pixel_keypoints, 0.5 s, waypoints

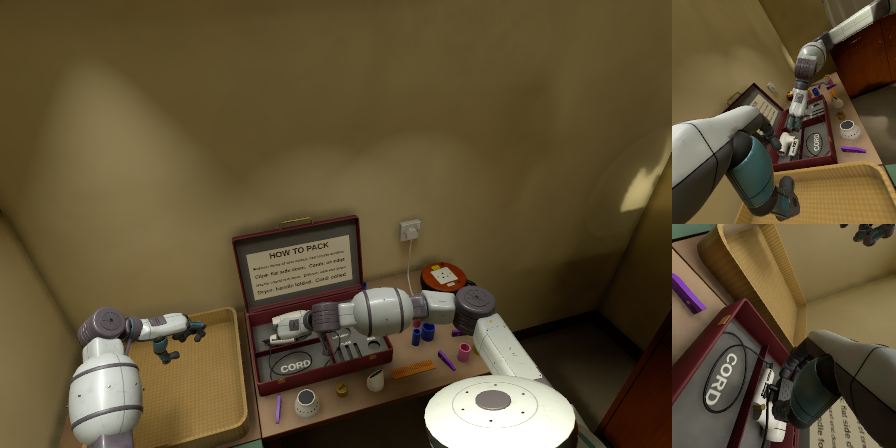R -143 379 1412, 0 34 94, -100 3 -1, 41, tips 20 29 153, 29 89 155, 5 92 155. L -426 356 1170, 20 71 68, -74 56 -37, 30, tips 24 -23 135, 24 -93 137, 8 -54 93. Base. Camera 1249, -3 -82 -57

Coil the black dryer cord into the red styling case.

R439695451451697455437698455t504543484i499468490m501484495 L332649500343693499360673501t500500500i500500500m500500500 B500500500
